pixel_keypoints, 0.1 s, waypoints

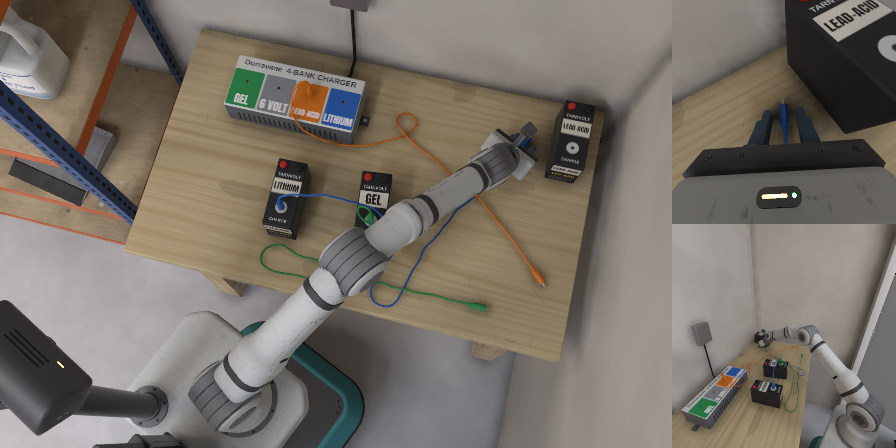R 421 -179 1614, 52 -31 79, 73 64 -23, 34. Base. Camera 1538, -6 -28 -96

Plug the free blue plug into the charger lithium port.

R667399500682376498689384503 B500500499
